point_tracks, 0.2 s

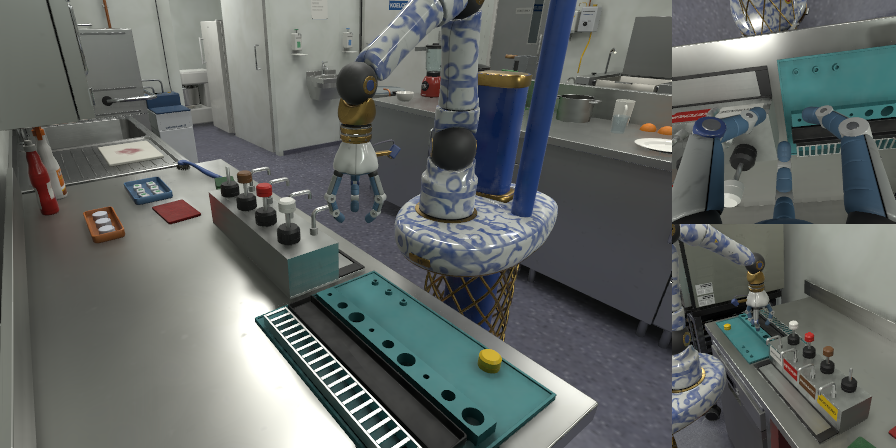R 39 -24 866, 1 91 42, -3 42 -91, 48, tips 0 -32 147, 27 16 147, -28 17 147. Base. Camera 1429, -1 -90 -43
0: (354.8, 153.8, 0.815)
1: (353.8, 204.7, 0.897)
2: (354.0, 217.9, 0.835)
3: (0.000, -0.032, 0.147)
4: (0.027, 0.016, 0.147)
5: (-0.028, 0.017, 0.147)
base: (0.000, 0.000, 0.000)

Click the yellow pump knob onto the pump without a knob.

0: (373.8, 162.9, 0.780)
1: (371.3, 215.2, 0.861)
2: (373.8, 229.5, 0.799)
4: (0.028, 0.016, 0.147)
